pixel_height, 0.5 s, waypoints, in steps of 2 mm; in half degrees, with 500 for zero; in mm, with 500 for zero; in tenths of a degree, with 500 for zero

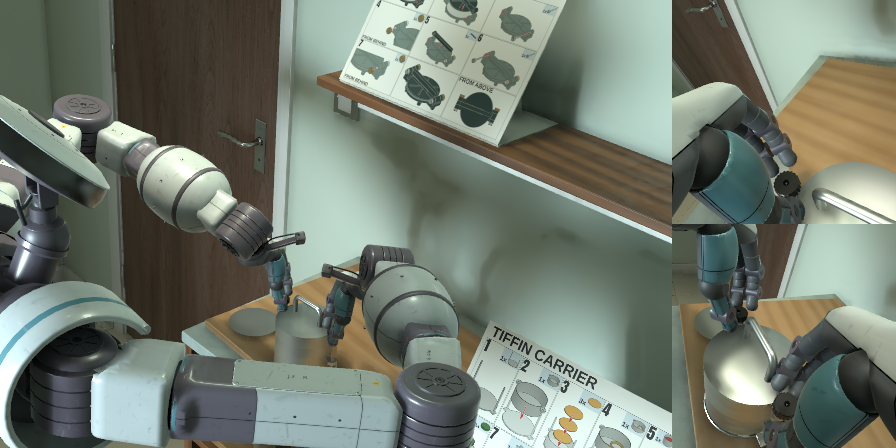R 67 1082 1609, -26 97 -1, -1 1 100, 32, tips 22 32 153, 34 84 155, 9 84 155. L -42 1082 1721, 26 97 0, 6 -1 -100, 33, tips 22 -32 153, 34 -85 154, 9 -85 155. Base. Camera 2075, 3 47 88, 100 -7 0

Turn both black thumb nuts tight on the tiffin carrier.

R334328496500499500488t500508500i500492500m500498500 L281296496500500500484t500492500i499509500m500509500
